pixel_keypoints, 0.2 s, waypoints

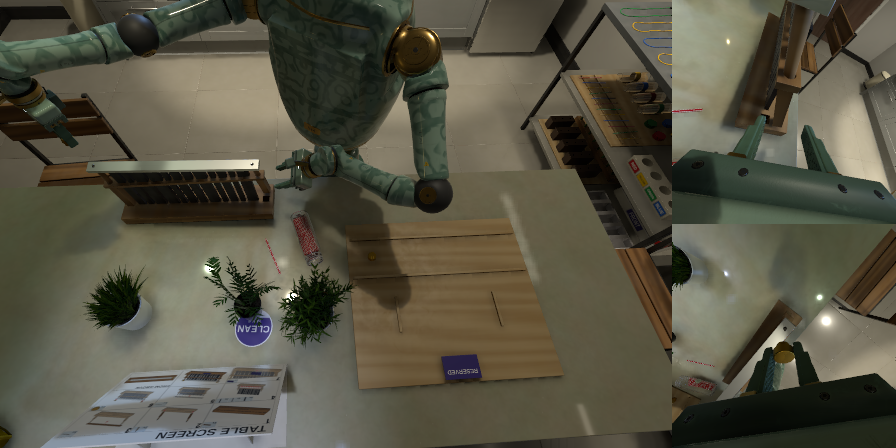R -672 -214 848, -2 50 87, -80 -53 28, 26. L -175 -146 1054, -78 14 61, 2 -97 25, 50. Base. Camera 1013, 2 -48 -88

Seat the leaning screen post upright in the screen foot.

R196313500235374504230368495 L467418501441415502440447503 B500500500
